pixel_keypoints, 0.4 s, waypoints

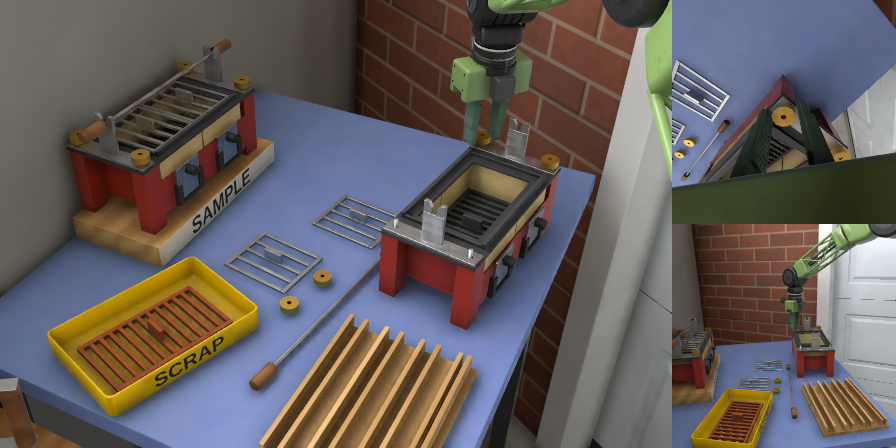R 232 -134 1289, -2 80 60, 93 -21 30, 32. Base. Camera 797, 1 -80 -60

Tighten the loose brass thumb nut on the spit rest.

R653271500628380497659367503 B500500500
